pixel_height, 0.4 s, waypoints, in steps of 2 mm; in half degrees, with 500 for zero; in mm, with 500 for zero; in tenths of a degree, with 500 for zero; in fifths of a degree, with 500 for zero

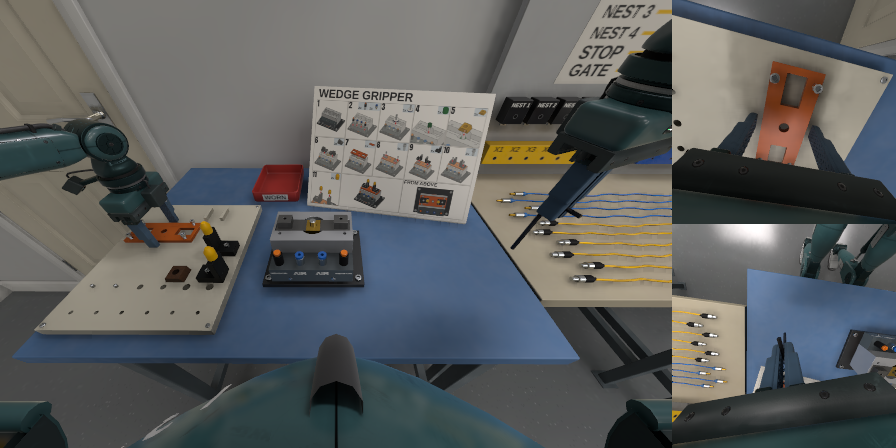R 275 176 219, -1 100 3, -93 0 -36, 4. L -401 363 371, 0 100 0, 0 0 100, 72. Base. Head 0 43. Camera 1245, 0 68 73, 100 0 0

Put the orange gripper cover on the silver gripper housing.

R555206534500500500496 L162228441500500500462 B500500500
